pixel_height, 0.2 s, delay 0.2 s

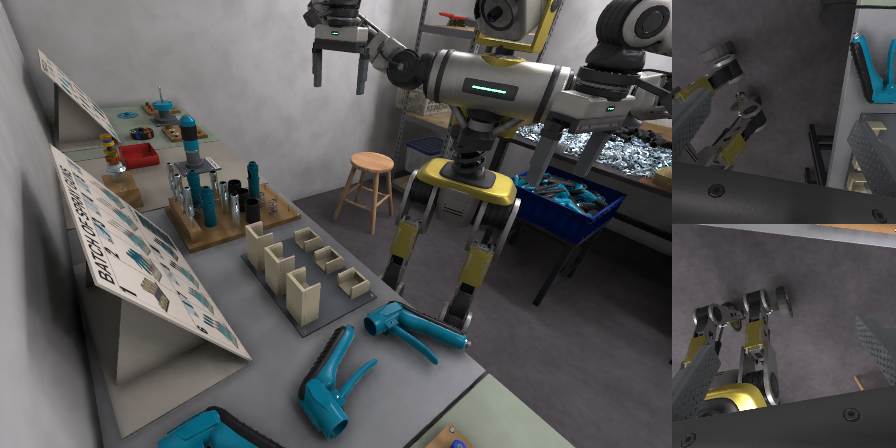R 19 165 835, 3 100 -3, -83 4 56, 110. L 376 199 491, 0 100 0, -91 0 -42, 110. Base. Camera 497, 5 56 83, 100 -8 0

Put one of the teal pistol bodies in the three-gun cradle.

R333088323492521488500 L558171299
